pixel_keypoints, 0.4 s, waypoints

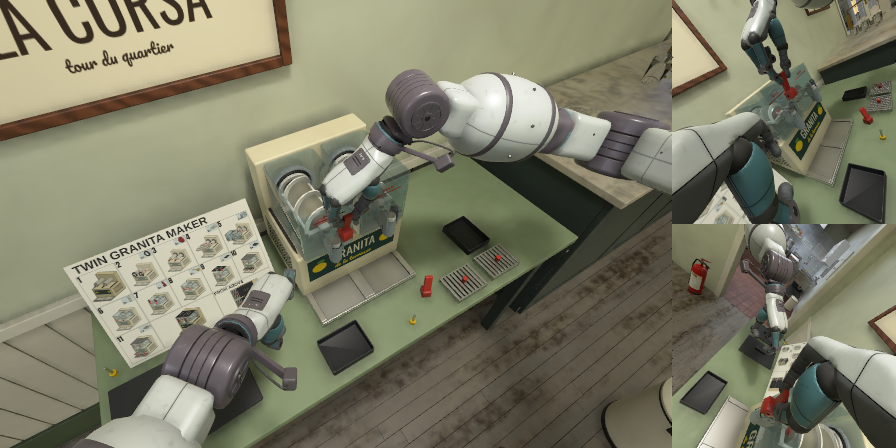R 20 -13 669, -5 54 84, -90 34 -28, 7, tips 21 37 153, 24 73 154, 9 55 79. L -102 176 664, 8 45 89, -17 88 -43, 28, tips 24 -24 133, 25 -92 135, 8 -54 92. Base. Camera 869, -2 -66 -75

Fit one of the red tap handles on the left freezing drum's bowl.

R501429536502483529493486533t504521494i503481493m500501499 L433608500445651498451611502t500500500i500500500m500500500 B500500500
